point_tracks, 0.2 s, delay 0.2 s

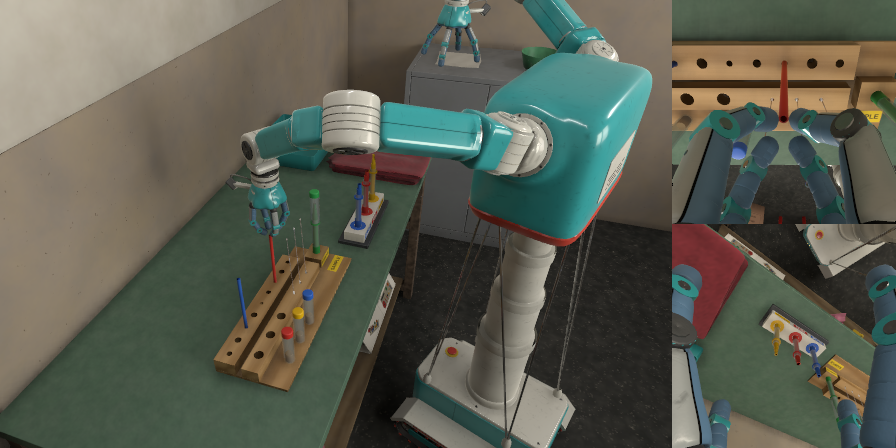R 305 -455 1342, 1 81 59, -47 53 -71, 126, tips 0 -73 123, 72 0 123, 0 72 123, -72 0 123. L -152 10 1167, 1 81 58, -44 -52 73, 16, tips 0 14 123, 15 0 123, 0 -15 123, -14 0 123. Base. Camera 903, -1 -81 -59
0: (455.1, 5.5, 1.271)
1: (457.2, 45.6, 1.394)
2: (440.3, 61.2, 1.290)
3: (0.000, -0.073, 0.123)
4: (0.072, 0.000, 0.123)
5: (0.000, 0.072, 0.123)
6: (-0.072, 0.000, 0.123)
10: (264.9, 183.2, 1.098)
11: (266.9, 223.4, 1.181)
12: (272.3, 231.5, 1.154)
13: (0.000, 0.014, 0.123)
14: (0.015, 0.000, 0.123)
15: (0.000, -0.015, 0.123)
16: (-0.014, 0.000, 0.123)
base: (0.000, 0.000, 0.000)

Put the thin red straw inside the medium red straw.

0: (454.8, 5.5, 1.271)
1: (457.0, 45.6, 1.394)
2: (440.1, 61.3, 1.290)
10: (265.4, 192.9, 1.113)
11: (267.4, 231.9, 1.196)
12: (272.7, 240.1, 1.170)
14: (0.014, 0.000, 0.123)
15: (0.000, -0.015, 0.122)
